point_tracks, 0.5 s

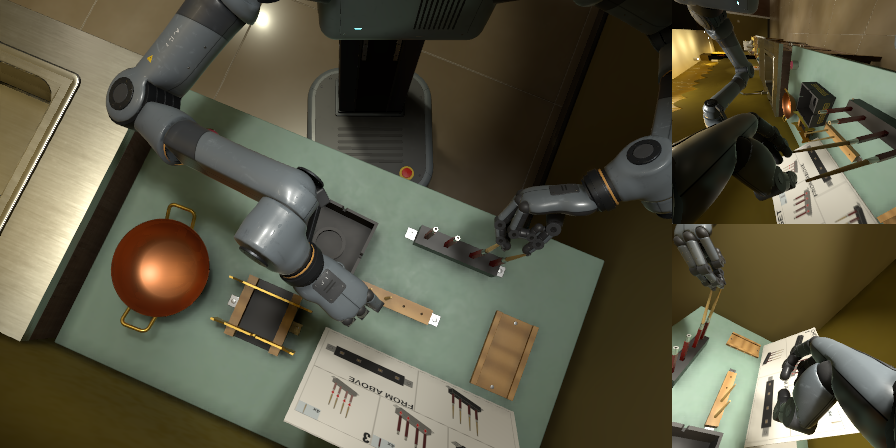R 25 113 865, 11 25 96, 75 61 -25, 4, tips 17 32 108, 25 60 109, 6 44 75, -13 40 67. L 298 31 887, -28 81 52, 93 36 -5, 20, tips 17 -28 123, 25 -64 124, 6 -65 125, -13 -40 67. Base. Camera 1159, 0 -16 -99
0: (343.1, 283.7, 0.749)
1: (345.0, 289.3, 0.867)
2: (356.3, 298.9, 0.862)
3: (0.017, 0.032, 0.108)
4: (0.025, 0.060, 0.109)
5: (0.006, 0.044, 0.075)
6: (-0.013, 0.040, 0.067)
10: (553.0, 179.5, 0.825)
11: (528.7, 246.2, 0.886)
12: (505.5, 237.4, 0.888)
13: (0.017, -0.028, 0.123)
14: (0.025, -0.064, 0.124)
15: (0.006, -0.065, 0.125)
16: (-0.013, -0.040, 0.067)
base: (0.000, 0.000, 0.000)

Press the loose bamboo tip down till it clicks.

0: (343.2, 284.3, 0.749)
1: (345.1, 289.9, 0.868)
2: (356.3, 299.3, 0.862)
3: (0.017, 0.032, 0.107)
6: (-0.013, 0.040, 0.066)
10: (551.5, 182.1, 0.829)
11: (527.7, 248.3, 0.890)
12: (504.3, 239.5, 0.893)
13: (0.016, -0.028, 0.123)
14: (0.025, -0.065, 0.125)
16: (-0.013, -0.040, 0.066)
